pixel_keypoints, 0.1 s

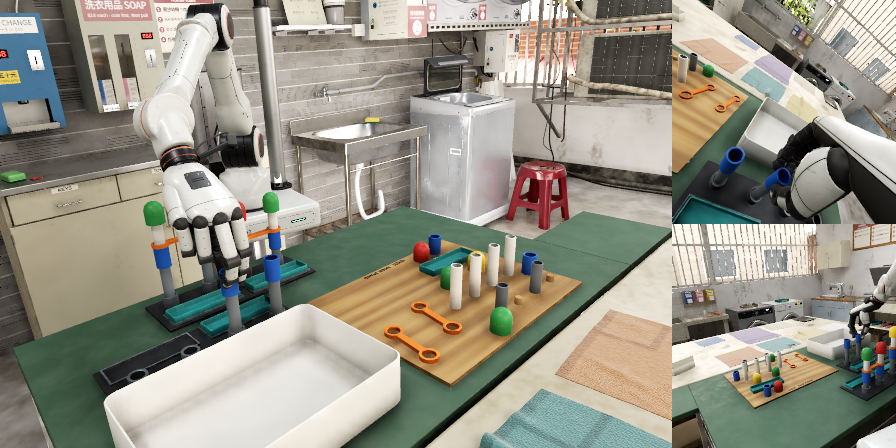R -187 83 833, 9 95 31, 56 21 -80, 21, tips 21 44 176, 34 86 178, 9 87 178, -15 61 80, -31 60 72. Base. Camera 1317, -6 -94 -34

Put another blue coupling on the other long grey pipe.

R381479504389574497396580511t501511497i499495499m500494498r500500500l501500500 B500500500
